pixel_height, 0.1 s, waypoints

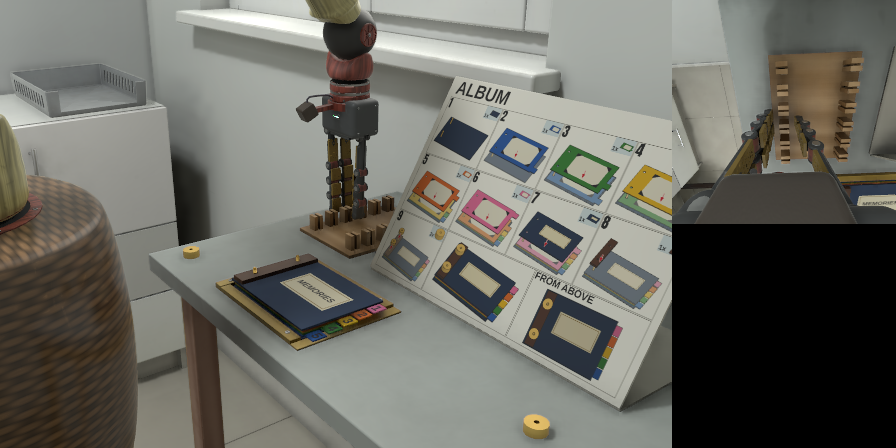R 22 416 1155, 0 100 0, 58 0 -82, 34. Base. Camera 452, 0 37 93, 100 0 0

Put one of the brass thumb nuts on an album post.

R348196047500502501512 B500500500
